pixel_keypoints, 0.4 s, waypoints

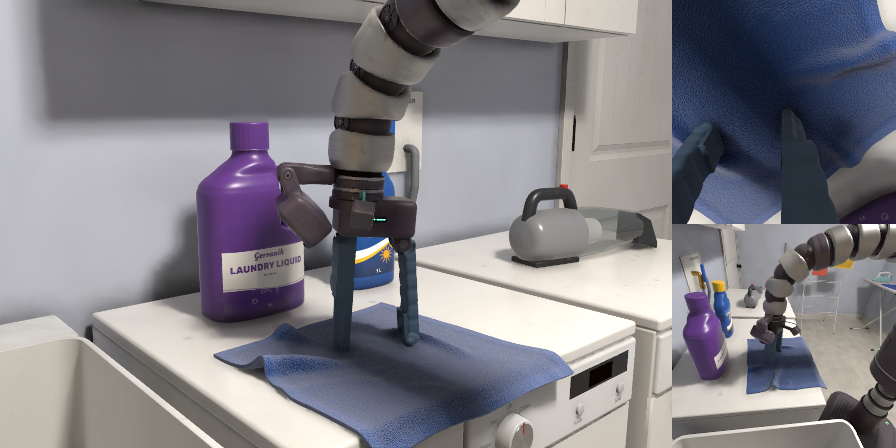R 15 146 829, -7 98 16, -98 -3 -21, 70. Camera 1156, -1 -98 -18

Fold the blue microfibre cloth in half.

R531535495557669502489676483
